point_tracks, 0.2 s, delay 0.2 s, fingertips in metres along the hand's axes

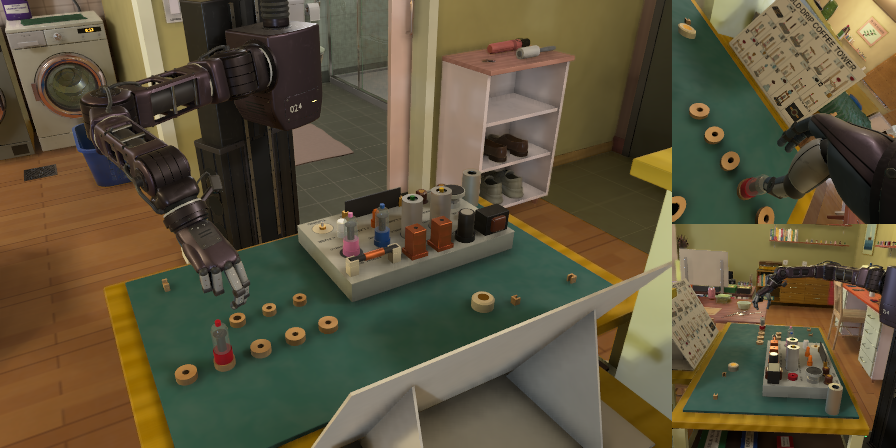R -165 103 843, 4 87 49, 72 32 -62, 42, tips 12 12 104, 20 66 105, 5 67 105, -9 34 55, -18 33 50. Base. Camera 640, -4 -87 -49
0: (214.1, 222.3, 0.784)
1: (213.7, 283.7, 0.863)
2: (238.3, 299.9, 0.824)
3 thumb: (0.012, 0.012, 0.104)
4 index: (0.020, 0.066, 0.105)
5 middle: (0.005, 0.067, 0.105)
6 ring: (-0.009, 0.034, 0.055)
7 little: (-0.018, 0.033, 0.050)
base: (0.000, 0.000, 0.000)

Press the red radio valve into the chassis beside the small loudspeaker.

0: (206.8, 239.9, 0.792)
1: (205.3, 300.7, 0.867)
2: (232.7, 315.4, 0.832)
